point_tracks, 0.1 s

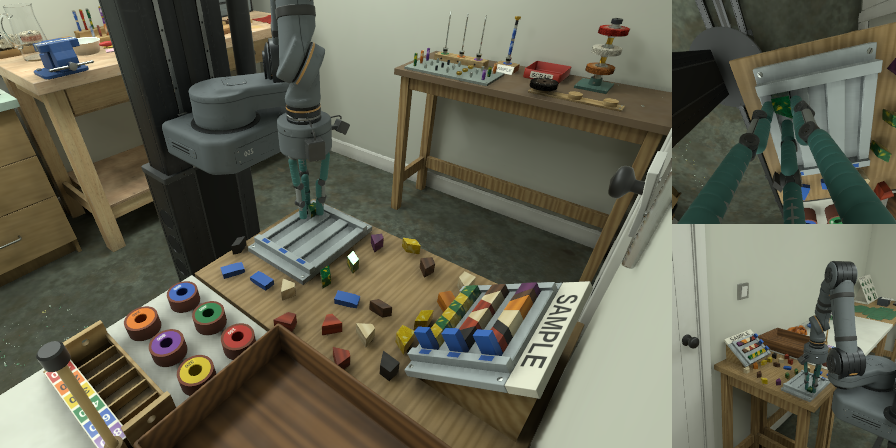R -55 -34 881, 2 81 59, 99 8 -14, 26. Base. Camera 531, -1 -80 -59
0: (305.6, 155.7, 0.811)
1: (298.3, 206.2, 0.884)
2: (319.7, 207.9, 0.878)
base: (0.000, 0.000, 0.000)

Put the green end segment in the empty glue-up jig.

0: (306.6, 155.7, 0.813)
1: (300.0, 206.1, 0.887)
2: (319.8, 207.7, 0.880)
